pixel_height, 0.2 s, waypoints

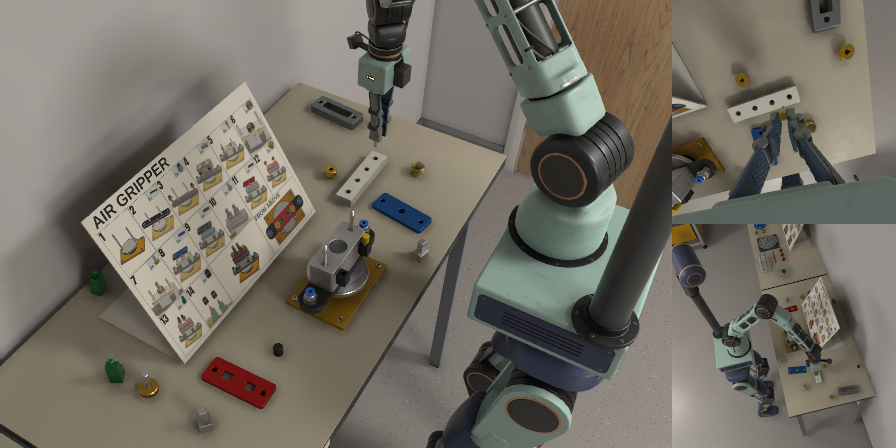R 101 938 1175, 0 100 1, 55 0 84, 12. Base. Camera 1054, 1 72 69, 100 -1 0

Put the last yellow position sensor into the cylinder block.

R376120164499499500495 B500500500
